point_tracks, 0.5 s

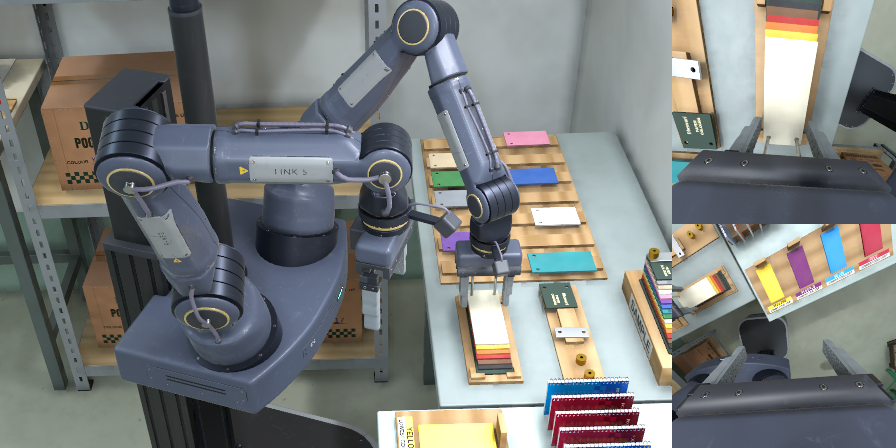R 69 95 1286, 4 79 61, -34 58 -74, 110. L 270 136 1685, 3 79 61, -100 3 2, 64. Base. Camera 1170, -4 -79 -61
0: (384.3, 222.4, 1.213)
1: (398.1, 262.5, 1.334)
2: (370.1, 322.0, 1.238)
10: (487.9, 246.3, 1.612)
11: (460.5, 298.1, 1.686)
12: (506.7, 297.0, 1.684)
base: (0.000, 0.000, 0.000)

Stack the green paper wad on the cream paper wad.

10: (489.6, 217.9, 1.582)
11: (461.8, 272.4, 1.656)
12: (508.6, 270.6, 1.655)
